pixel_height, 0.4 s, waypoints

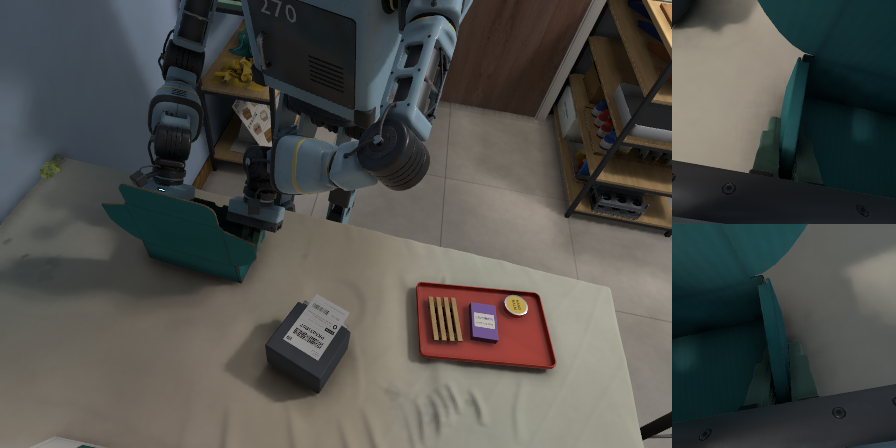R -340 837 643, -17 81 -57, -96 -1 27, 12. L -137 832 587, -16 80 -57, -96 0 27, 9. Base. Camera 863, 5 77 64, 100 -7 0

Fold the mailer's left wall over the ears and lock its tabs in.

R160233021499500500500 L249260006502501500500 B500500500
